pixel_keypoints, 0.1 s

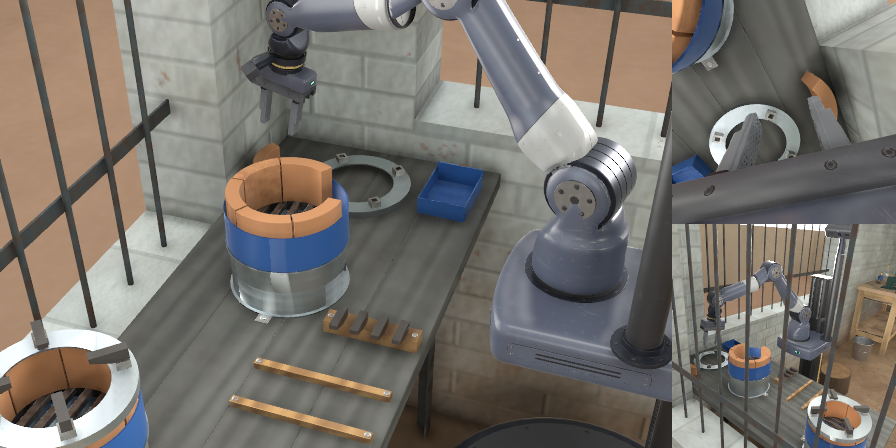R -106 -191 1775, -13 76 63, -87 -40 30, 50. Base. Camera 1073, -2 -82 -57

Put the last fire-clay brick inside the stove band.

R445269535453359536421338533 B500500500
